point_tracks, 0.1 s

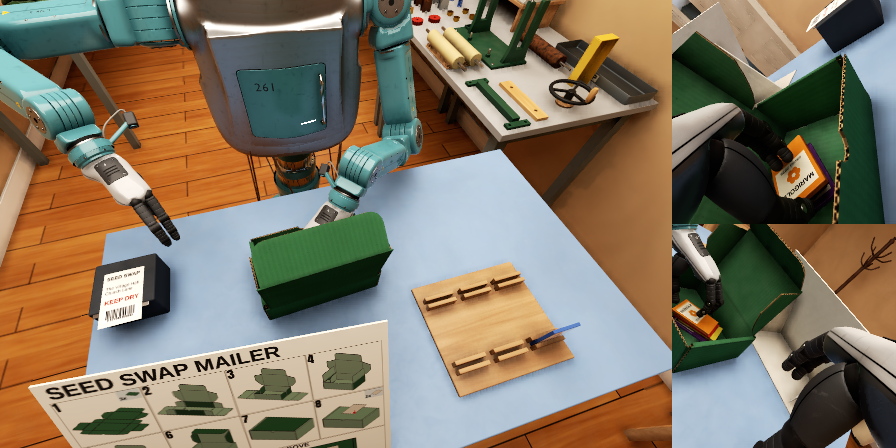R -327 -3 594, 15 68 72, 68 46 -57, 91, tips 15 -6 124, 21 99 125, 4 100 126. L -49 72 704, -13 70 70, 58 -52 63, 41, tips 15 -19 124, 21 -75 124, 5 -75 124. Base. Camera 667, 0 -57 -82
0: (118.1, 169.8, 0.508)
1: (148.6, 208.5, 0.626)
2: (170.6, 235.7, 0.562)
3: (0.015, -0.006, 0.124)
4: (0.021, 0.099, 0.125)
5: (0.004, 0.100, 0.126)
10: (317.5, 216.8, 0.620)
11: (321.1, 247.9, 0.723)
12: (303.9, 264.1, 0.685)
13: (0.015, -0.019, 0.124)
14: (0.021, -0.075, 0.124)
15: (0.005, -0.075, 0.124)
base: (0.000, 0.000, 0.000)

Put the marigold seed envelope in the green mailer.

0: (118.0, 169.5, 0.507)
1: (148.6, 208.3, 0.625)
2: (170.5, 235.5, 0.562)
4: (0.021, 0.100, 0.125)
5: (0.005, 0.099, 0.125)
10: (318.2, 215.5, 0.621)
11: (322.9, 245.1, 0.725)
12: (307.3, 260.6, 0.693)
13: (0.015, -0.022, 0.124)
14: (0.021, -0.071, 0.125)
15: (0.004, -0.072, 0.125)
